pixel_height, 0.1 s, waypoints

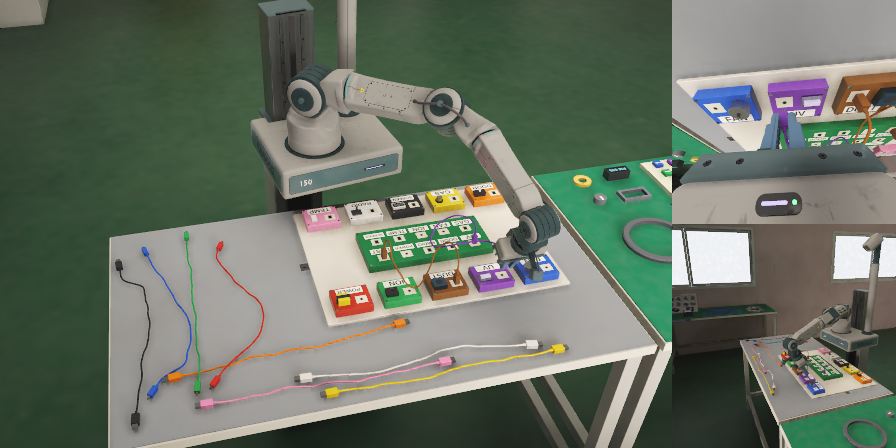R 412 1164 1326, -10 89 45, -97 0 -23, 11. Base. Camera 1241, 0 62 79, 100 0 0

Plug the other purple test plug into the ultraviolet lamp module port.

R506263075500500499489 B500500500
